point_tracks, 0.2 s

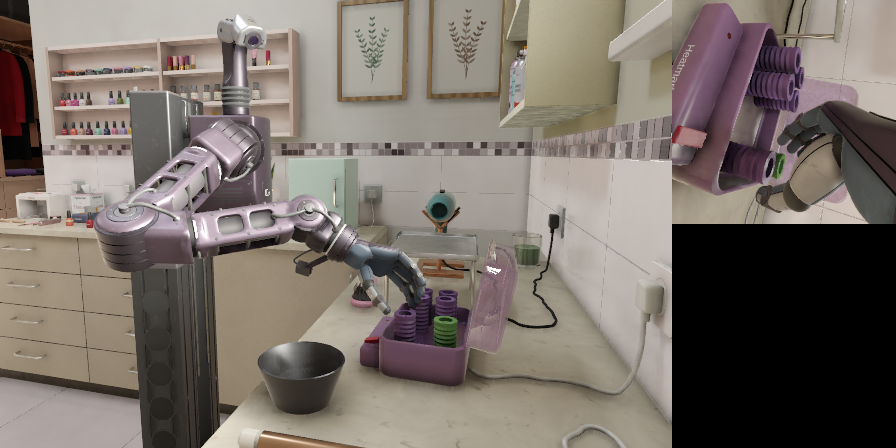R 99 125 733, 43 76 -48, 81 -9 58, 46, tips 13 10 104, 18 68 106, 3 69 106, -10 69 103, -23 70 92. Camera 339, 0 -99 -15
0: (363.0, 242.7, 0.790)
1: (382.5, 306.7, 0.714)
2: (413.0, 298.7, 0.752)
3: (0.013, 0.010, 0.104)
4: (0.018, 0.068, 0.106)
5: (0.003, 0.069, 0.106)
6: (-0.010, 0.069, 0.103)
7: (-0.023, 0.070, 0.092)

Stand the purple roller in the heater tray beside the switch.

0: (356.0, 217.5, 0.801)
1: (374.3, 277.9, 0.724)
2: (404.9, 271.4, 0.762)
3: (0.012, 0.010, 0.104)
5: (0.003, 0.070, 0.106)
7: (-0.023, 0.071, 0.092)
